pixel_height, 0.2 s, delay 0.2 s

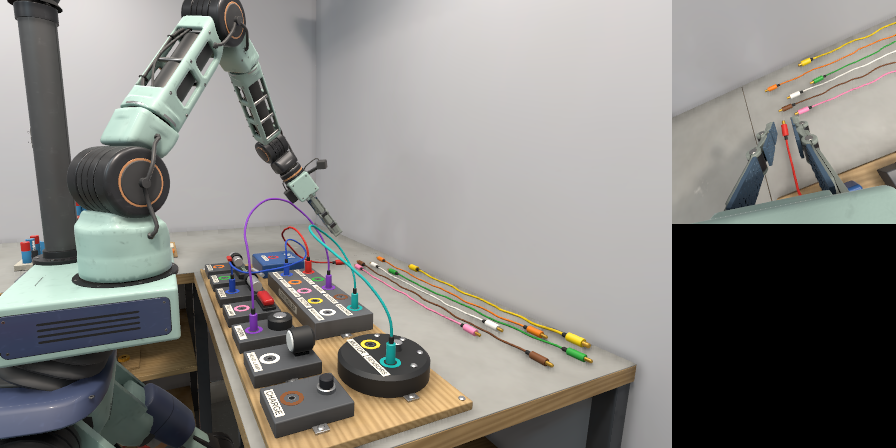R -7 203 1113, 58 79 19, 27 4 -96, 28. Base. Camera 309, 0 17 99, 100 -1 0

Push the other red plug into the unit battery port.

R334246042500497485500 B500500500
